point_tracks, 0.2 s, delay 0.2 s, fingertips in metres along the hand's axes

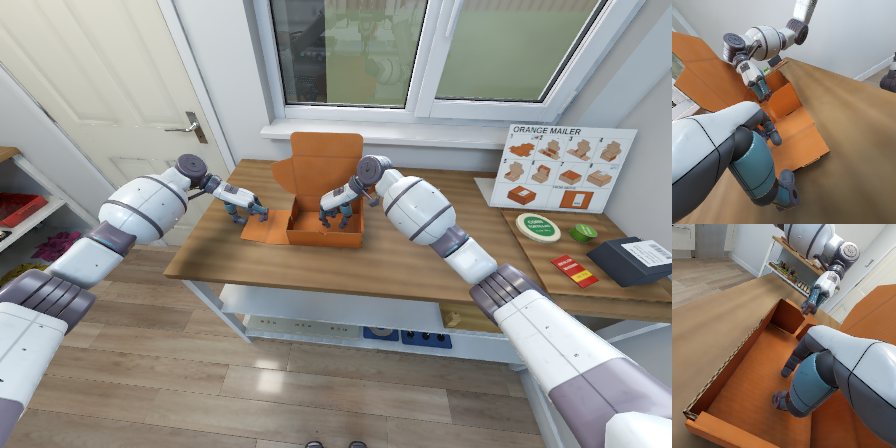R -6 0 806, -1 67 75, -100 -6 4, 15, tips 22 33 153, 23 82 155, 9 54 93. L -297 -9 817, 19 67 72, -98 9 18, 30, tips 24 -22 135, 25 -91 135, 8 -54 93. Base. Head 0 48. Camera 621, 0 -67 -74
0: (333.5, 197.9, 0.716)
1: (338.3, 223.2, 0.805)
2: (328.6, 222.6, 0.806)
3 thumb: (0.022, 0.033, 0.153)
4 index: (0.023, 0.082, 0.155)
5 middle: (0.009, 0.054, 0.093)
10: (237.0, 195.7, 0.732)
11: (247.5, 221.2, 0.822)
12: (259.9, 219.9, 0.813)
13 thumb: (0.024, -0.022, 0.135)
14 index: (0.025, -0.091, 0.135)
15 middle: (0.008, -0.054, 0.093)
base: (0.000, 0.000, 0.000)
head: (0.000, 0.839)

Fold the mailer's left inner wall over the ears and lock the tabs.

0: (333.6, 201.8, 0.728)
1: (338.7, 226.3, 0.817)
2: (328.9, 225.8, 0.819)
3 thumb: (0.024, 0.036, 0.152)
4 index: (0.022, 0.090, 0.155)
10: (239.2, 196.1, 0.735)
11: (251.6, 221.5, 0.823)
12: (259.9, 220.5, 0.817)
13 thumb: (0.025, -0.031, 0.130)
